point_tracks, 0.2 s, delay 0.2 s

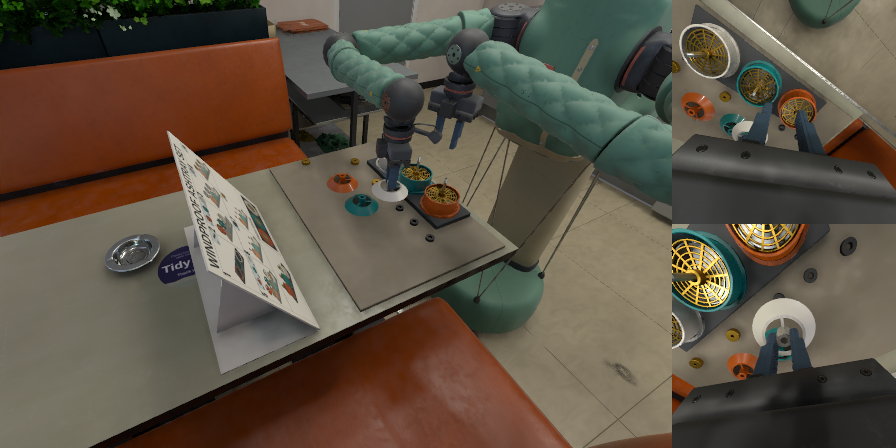R 140 -109 854, -1 74 67, 7 67 -74, 17. L 277 -211 852, -1 74 68, 76 45 -48, 34. Base. Camera 1351, 1 -74 -68
0: (396.4, 137.0, 0.773)
1: (388.6, 175.9, 0.867)
2: (391.4, 184.5, 0.840)
10: (456.4, 92.5, 0.770)
11: (454.2, 143.3, 0.839)
12: (434.9, 136.3, 0.864)
base: (0.000, 0.000, 0.000)

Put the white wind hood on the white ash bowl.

0: (400.2, 105.1, 0.813)
1: (393.2, 147.1, 0.902)
2: (394.7, 151.0, 0.887)
10: (493.1, 104.3, 0.744)
11: (488.0, 155.7, 0.813)
12: (467.0, 148.2, 0.838)
